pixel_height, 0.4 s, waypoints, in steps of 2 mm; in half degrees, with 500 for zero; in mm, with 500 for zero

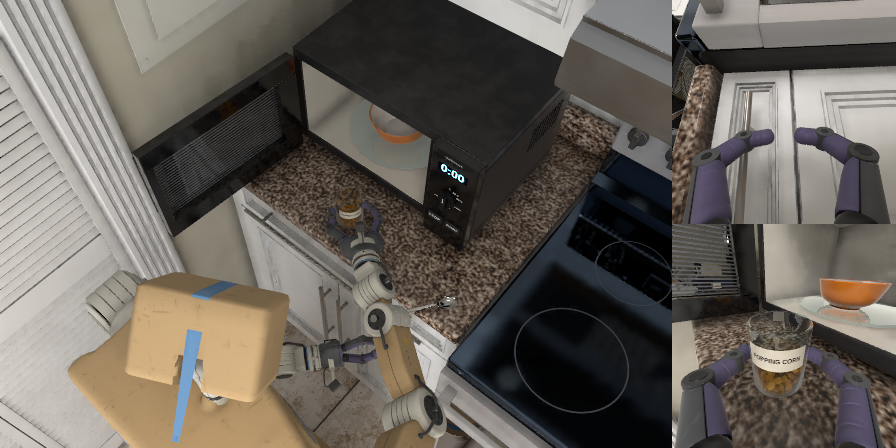R -8 1228 859, -18 16 97, 98 0 18, 61, tips 0 -45 146, 0 33 146. L 55 1448 617, 99 0 15, 0 100 0, 20, tips 0 19 130, 0 -18 130. Camera 2183, -3 83 55, 100 4 0

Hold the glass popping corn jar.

R351208478500500500481t500524497i500471491 L381346368500500500499t500500500i500500500
